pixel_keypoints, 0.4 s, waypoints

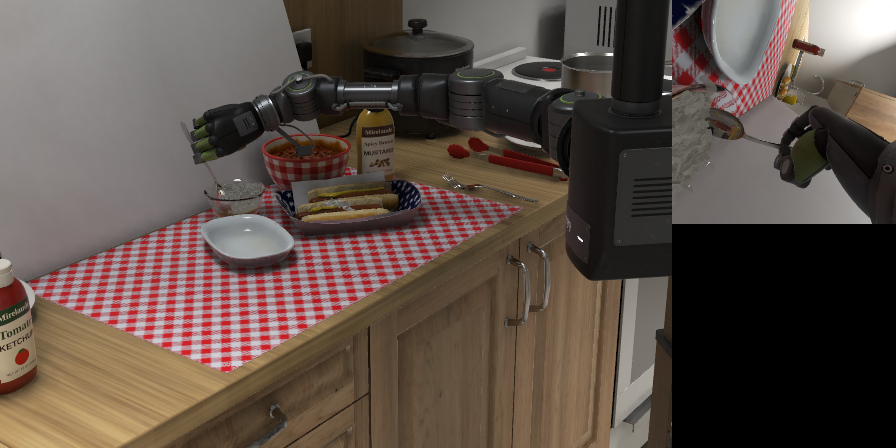R -242 -116 1927, -82 33 47, -39 28 -88, 0, tips 18 40 97, 23 54 95, 7 50 61, -12 48 55, -26 46 51. Camera 712, -2 -93 -36

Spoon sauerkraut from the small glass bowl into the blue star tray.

R410364492358400492353404492t508517490i504484483m500500500r500500501l500500500
